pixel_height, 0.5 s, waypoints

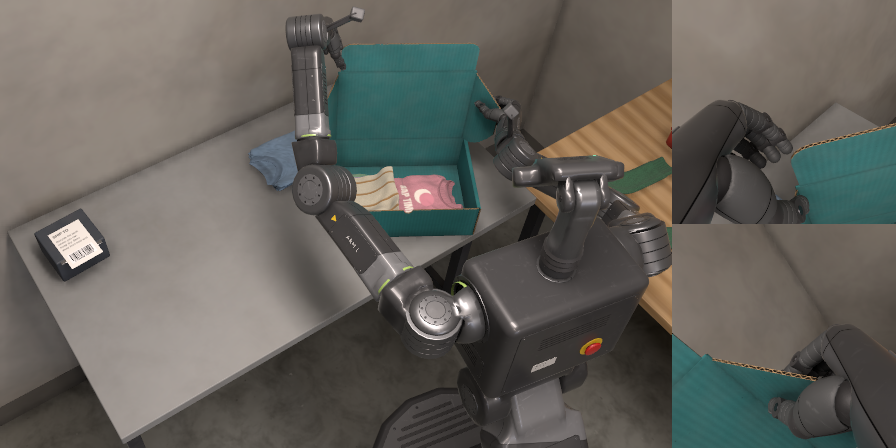R 382 1306 1336, -60 31 74, 77 0 63, 0, tips 14 40 124, 20 53 125, 3 53 125, -13 52 121, -28 50 110. L 46 1178 1342, 39 91 13, 20 5 -98, 42, tips 15 -18 124, 21 -75 125, 4 -75 125, -13 -76 121, -28 -77 110. Base. Camera 1560, 3 80 60, 100 -3 0

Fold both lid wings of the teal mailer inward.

R481102253500500500500t504525489i500483492m500497499r501497499l500499499 L373056368499514507501t500500500i500500500m500500500r500500500 B500500500
